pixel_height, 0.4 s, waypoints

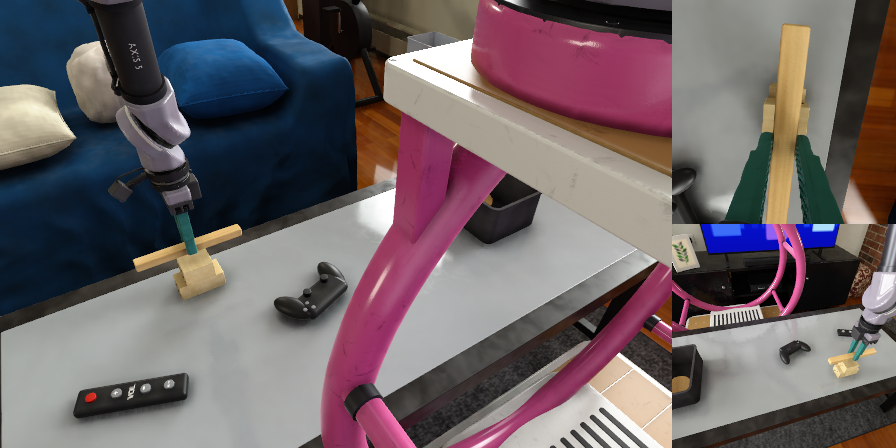R -284 548 639, 0 100 0, -51 0 86, 21. Camera 662, -1 62 78, 100 1 0

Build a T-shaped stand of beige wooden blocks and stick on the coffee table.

R191251092500499500491
